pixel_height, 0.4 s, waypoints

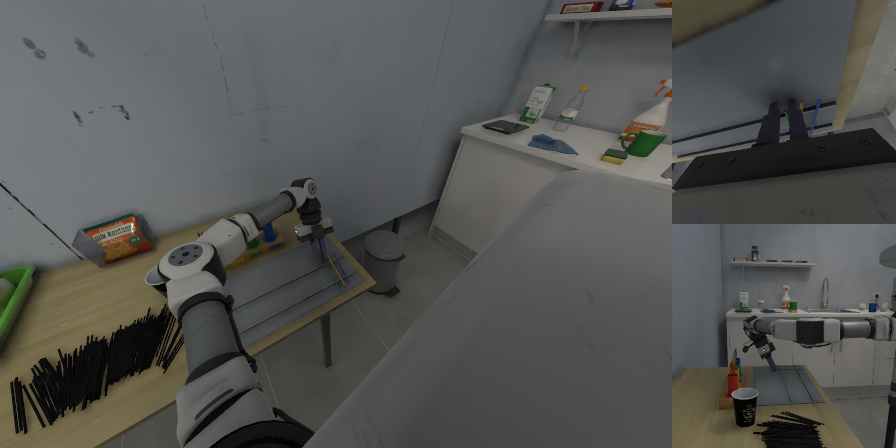R -50 553 496, 20 90 -38, 89 -1 46, 13. Base. Camera 573, 0 64 77, 100 0 0

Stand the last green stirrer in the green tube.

R320255019500500500487 B500500500
